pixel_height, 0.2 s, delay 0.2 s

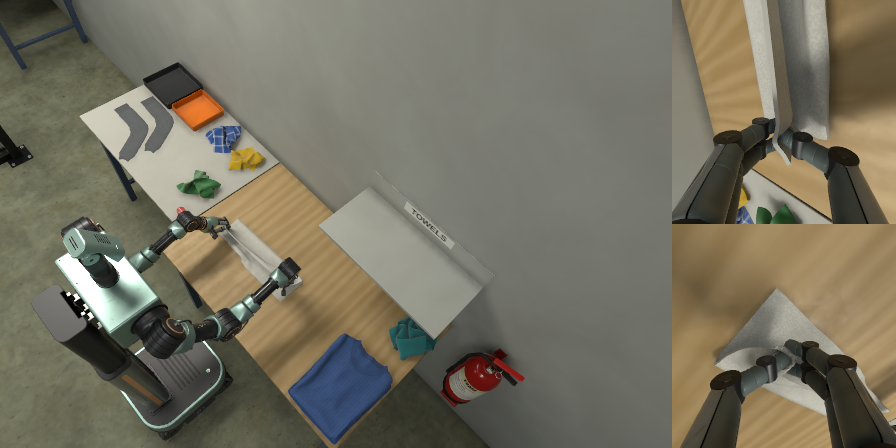R -50 1880 789, -14 98 15, -99 -14 -5, 0, tips 0 -3 141, 12 9 146, -12 6 143. L -321 1885 1055, 54 77 34, -65 64 -40, 0, tips 0 3 141, 12 -5 144, -12 -7 144. Base. Camera 1944, 9 86 50, 99 -10 0

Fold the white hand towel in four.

R278286044500500500500t500522486i500476486m500480490 L223229044500500500500t500479486i500519489m500521489 B500500500
